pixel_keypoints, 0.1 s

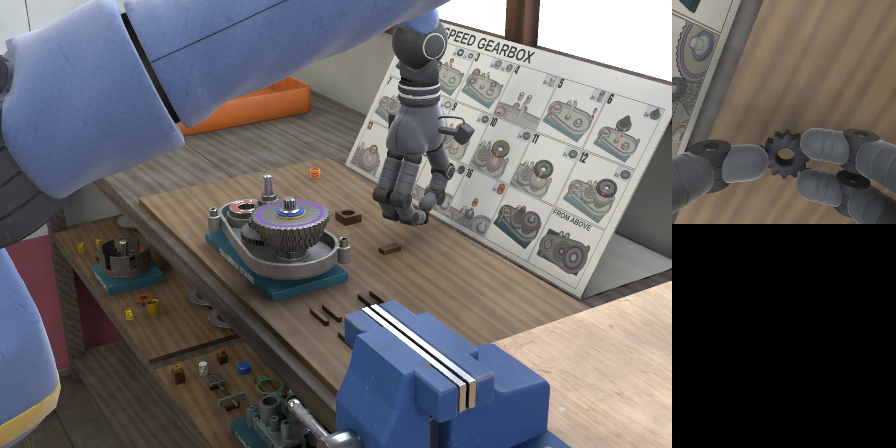R 123 -13 1396, 2 92 40, -62 33 -71, 20, tips 0 -22 158, 15 20 159, -15 20 159. Base. Camera 597, -2 -92 -40

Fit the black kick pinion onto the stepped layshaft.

R558337480562450477553457484t500505498i500495498m500496498 B500500500
